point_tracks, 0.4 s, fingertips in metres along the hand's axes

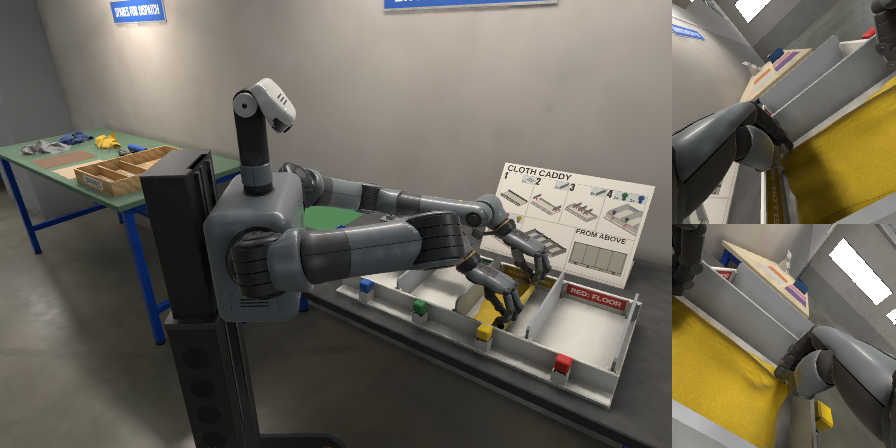R 403 215 1062, 22 94 27, 76 2 -65, 0, tips 14 53 117, 24 52 123, 6 62 123, -13 55 121. L 528 147 1192, 22 94 27, -74 -2 67, 0, tips 16 -54 118, 24 -57 124, 6 -59 122, -13 -55 121. Base. Camera 728, -4 -90 -43
0: (496.1, 266.9, 1.029)
1: (497.7, 311.4, 1.068)
2: (506.0, 312.7, 1.055)
3 thumb: (0.014, 0.053, 0.117)
4 index: (0.024, 0.052, 0.123)
5 middle: (0.006, 0.062, 0.123)
6 ring: (-0.013, 0.055, 0.121)
10: (524.9, 236.0, 1.160)
11: (525.7, 276.7, 1.199)
12: (533.4, 277.5, 1.186)
13 thumb: (0.016, -0.054, 0.118)
14 index: (0.024, -0.057, 0.124)
15 middle: (0.006, -0.059, 0.122)
16 ring: (-0.013, -0.055, 0.121)
base: (0.000, 0.000, 0.000)

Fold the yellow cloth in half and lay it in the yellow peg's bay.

0: (497.7, 270.2, 1.029)
1: (500.6, 314.9, 1.067)
2: (508.9, 316.0, 1.053)
3 thumb: (0.020, 0.068, 0.109)
4 index: (0.023, 0.038, 0.116)
5 middle: (0.006, 0.055, 0.120)
10: (526.6, 239.2, 1.160)
11: (528.5, 280.0, 1.198)
12: (536.2, 280.6, 1.184)
13 thumb: (0.021, -0.072, 0.108)
14 index: (0.023, -0.039, 0.116)
15 middle: (0.006, -0.056, 0.121)
